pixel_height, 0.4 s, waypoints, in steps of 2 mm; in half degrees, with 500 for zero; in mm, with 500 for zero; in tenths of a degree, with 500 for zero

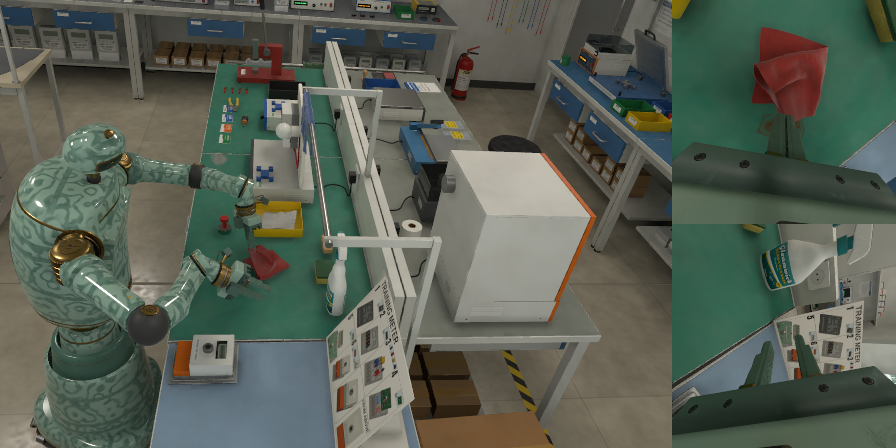R -106 1138 1215, 86 50 10, 50 -87 4, 30. L -178 1211 1529, 15 97 -18, 57 -24 -79, 1. Base. Camera 2107, 6 58 81, 100 -9 0

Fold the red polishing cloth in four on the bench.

L246245441503497502499 B500500500
